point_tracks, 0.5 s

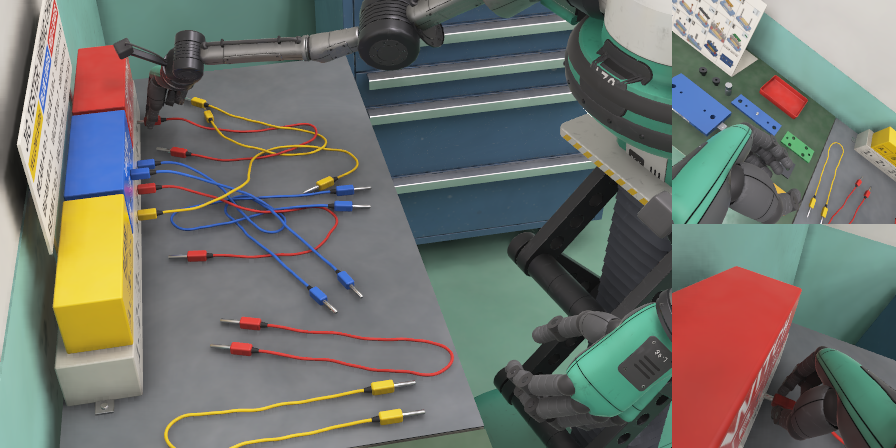R -336 -192 1686, -35 76 55, -16 -62 76, 3, tips 14 36 124, 15 63 126, 7 46 62, -10 43 56, -22 42 51. L 178 117 838, -45 3 89, 55 -78 30, 25, tips 15 -26 124, 21 -67 126, 4 -67 125, -12 -68 122, -27 -69 109. Base. Camera 939, -3 -78 -62
0: (165.8, 60.1, 1.621)
1: (149.1, 120.4, 1.677)
2: (148.9, 113.4, 1.695)
3: (0.014, 0.036, 0.124)
4: (0.015, 0.063, 0.126)
5: (0.007, 0.046, 0.062)
6: (-0.010, 0.043, 0.056)
7: (-0.022, 0.042, 0.051)
10: (630.1, 368.3, 0.731)
11: (544.9, 333.2, 0.845)
12: (520.2, 374.4, 0.832)
13: (0.015, -0.026, 0.124)
14: (0.021, -0.067, 0.126)
15: (0.004, -0.067, 0.125)
16: (-0.012, -0.068, 0.122)
17: (-0.027, -0.069, 0.109)
base: (0.000, 0.000, 0.000)

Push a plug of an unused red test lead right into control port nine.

0: (196.8, 61.9, 1.637)
1: (166.6, 119.1, 1.680)
2: (166.3, 110.4, 1.704)
3: (0.015, 0.029, 0.124)
4: (0.015, 0.065, 0.125)
5: (0.007, 0.046, 0.066)
6: (-0.010, 0.040, 0.059)
7: (-0.021, 0.040, 0.054)
10: (630.0, 368.4, 0.731)
11: (545.0, 333.0, 0.845)
12: (520.1, 374.6, 0.831)
17: (-0.027, -0.070, 0.109)
